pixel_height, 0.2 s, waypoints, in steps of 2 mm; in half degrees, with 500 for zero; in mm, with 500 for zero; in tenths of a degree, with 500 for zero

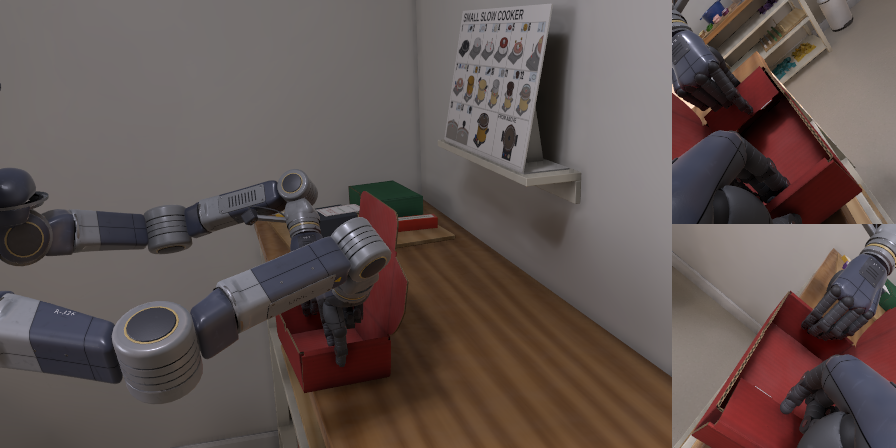R -33 500 1021, -2 100 4, -25 -5 97, 32, tips 16 13 124, 14 76 126, 6 44 71, -10 41 63, -21 39 57. L -87 510 1218, 2 100 -7, -18 7 98, 4, tips 14 -36 124, 19 -55 125, 4 -54 125, -12 -53 121, -28 -53 109. Base. Camera 1421, -2 28 96, 100 6 0

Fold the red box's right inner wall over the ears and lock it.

R336350459500500500482t500509499i502485497m500500500r500500499l500501499 L307306455500500500496t504472488i501516493m501506497r501504498l500501500 B500500500
